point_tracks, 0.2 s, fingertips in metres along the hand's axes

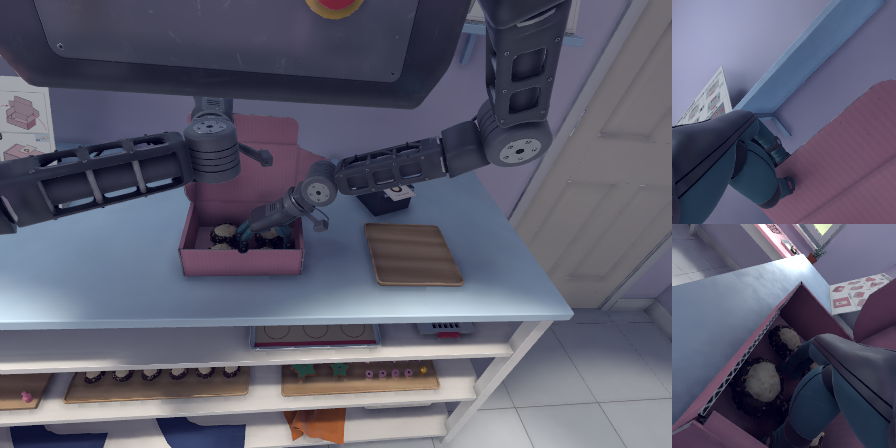R -162 50 856, -16 63 76, -98 -2 -19, 79, tips 14 1 124, 23 95 125, 6 94 125, -10 40 65. L -230 -205 717, -36 2 93, 0 100 -2, 0, tips 15 -38 122, 23 -52 125, 4 -53 125, -13 -58 121. Base. Camera 624, 13 -76 -64
0: (266.5, 210.9, 0.764)
1: (286.9, 245.0, 0.865)
2: (243.3, 244.4, 0.846)
3 thumb: (0.014, 0.001, 0.124)
4 index: (0.023, 0.095, 0.125)
5 middle: (0.006, 0.094, 0.125)
6 ring: (-0.010, 0.040, 0.065)
10: (220.9, 96.7, 0.605)
11: (216.6, 122.7, 0.717)
12: (216.7, 112.5, 0.717)
13 thumb: (0.015, -0.038, 0.122)
14 index: (0.023, -0.052, 0.125)
15 middle: (0.004, -0.053, 0.125)
16 ring: (-0.013, -0.058, 0.121)
base: (0.000, 0.000, 0.000)

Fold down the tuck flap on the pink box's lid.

0: (266.9, 214.6, 0.770)
1: (288.5, 247.7, 0.870)
2: (245.0, 247.9, 0.853)
3 thumb: (0.015, 0.000, 0.124)
4 index: (0.024, 0.095, 0.125)
5 middle: (0.006, 0.095, 0.125)
6 ring: (-0.010, 0.040, 0.064)
10: (221.7, 129.4, 0.618)
11: (217.0, 139.3, 0.729)
12: (217.0, 128.9, 0.726)
13 thumb: (0.018, -0.055, 0.116)
14 index: (0.020, -0.037, 0.119)
15 middle: (0.005, -0.046, 0.121)
16 ring: (-0.012, -0.055, 0.120)
